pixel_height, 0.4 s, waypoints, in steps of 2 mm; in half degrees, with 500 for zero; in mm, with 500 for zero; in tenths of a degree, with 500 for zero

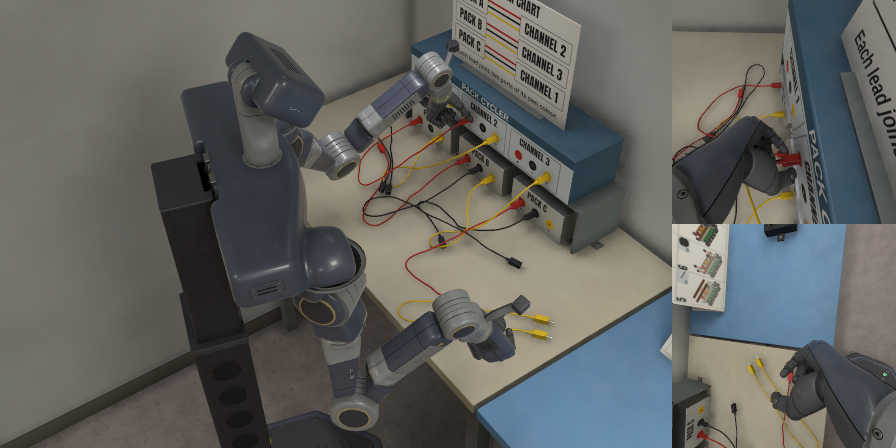R 249 1235 999, 29 44 85, 34 78 -52, 13, tips 16 27 124, 15 67 125, 7 43 74, -10 40 66, -22 39 59. L 242 1233 1669, 69 72 2, 57 -53 -62, 12, tips 15 -27 124, 15 -68 125, 7 -42 71, -10 -41 64, -22 -40 57. Base. Camera 2266, -4 69 72, 100 6 0

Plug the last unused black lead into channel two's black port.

R504323515500500500499t501501500i500501500m500500499r500500500l500500499 L451111528502512501501t500500500i500500500m499499502r500500501l500500502 B500500500
